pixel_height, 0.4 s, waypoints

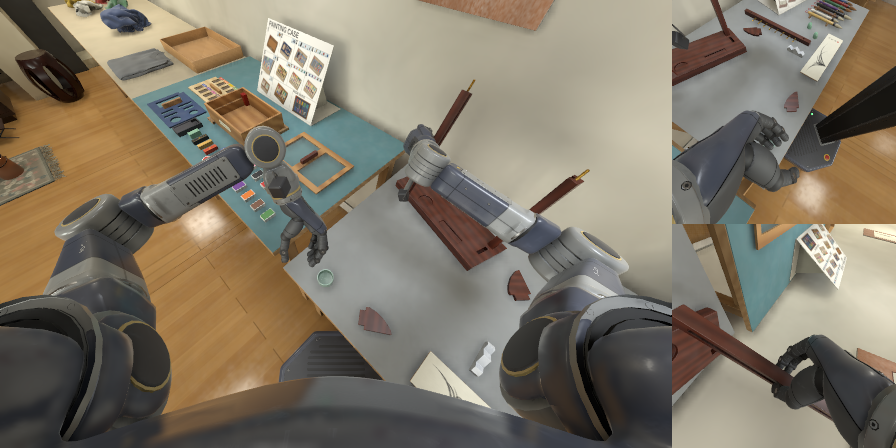R 276 434 535, 77 43 47, -56 8 83, 16, tips 16 30 124, 25 61 126, 6 61 126, -10 43 55, -22 42 51. L -80 453 200, -31 76 -57, -91 -41 -6, 43, tips 15 -18 124, 21 -76 125, 4 -76 125, -13 -77 122, -28 -79 109. Base. Head 0 57. Camera 675, 0 84 54, 100 0 0

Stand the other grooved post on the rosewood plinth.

R443133224532513466485t501515496i498491497m499493497r500500500l501499501 L298257221500500500501t500500500r500500500l500500500 B500500500 E500499
